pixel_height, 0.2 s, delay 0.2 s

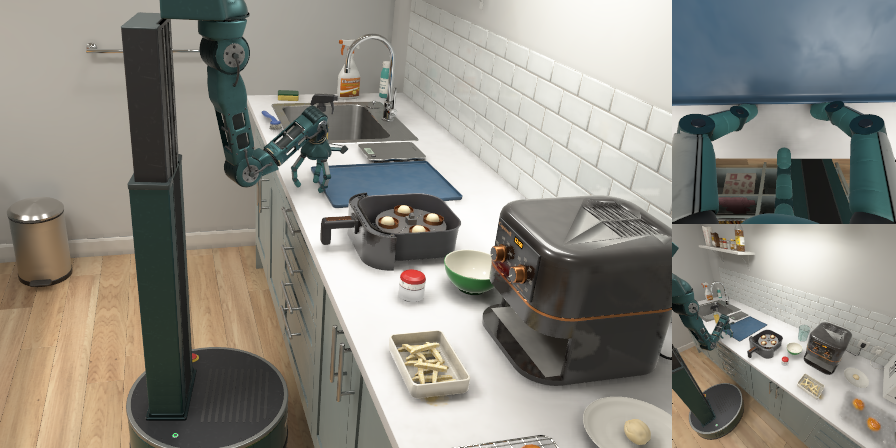R -36 859 2039, -9 100 -2, -28 -5 -96, 69, tips 0 -43 153, 37 21 153, -37 22 153. Base. Camera 878, 2 44 90, 100 -5 0

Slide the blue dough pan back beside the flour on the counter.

R327182019500500500501t500499500i501501499m500500500 B500500500
